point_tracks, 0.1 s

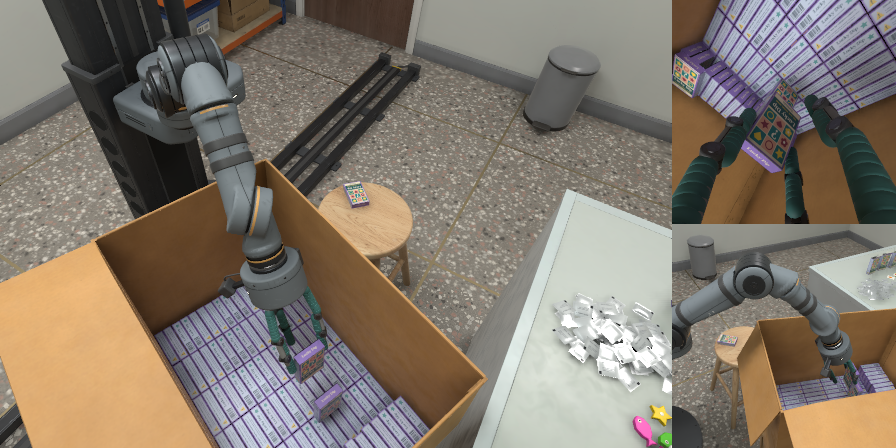R -64 231 815, 23 85 48, -59 -27 76, 66. Base. Camera 1469, 5 -64 -77
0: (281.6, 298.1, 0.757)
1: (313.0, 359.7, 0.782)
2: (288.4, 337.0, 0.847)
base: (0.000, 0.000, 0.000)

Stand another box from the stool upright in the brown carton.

0: (282.8, 301.0, 0.769)
1: (313.5, 361.4, 0.794)
2: (289.8, 339.4, 0.858)
